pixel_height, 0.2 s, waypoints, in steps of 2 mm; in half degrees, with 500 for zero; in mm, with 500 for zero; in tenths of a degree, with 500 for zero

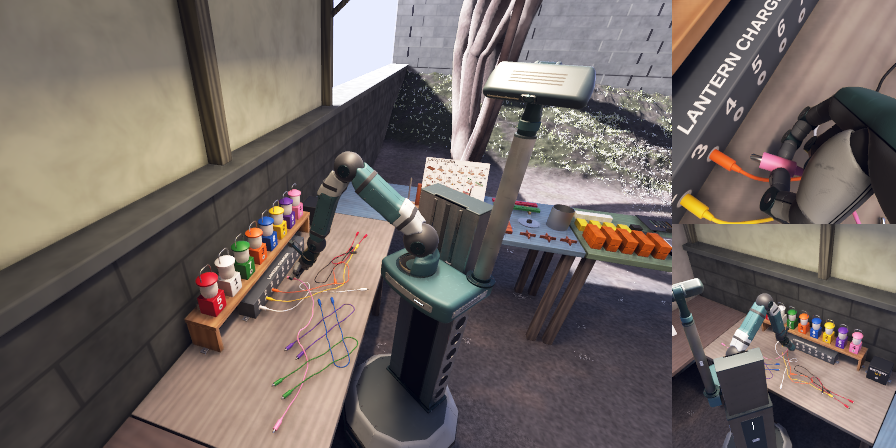R -181 908 1060, -58 71 -41, 13 57 81, 1, tips 18 35 106, 21 57 107, 6 45 62. Base. Camera 1752, 1 51 86, 100 -2 0

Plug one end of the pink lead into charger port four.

R289284400495511497499t501510495i500490494m500500500 B500500500
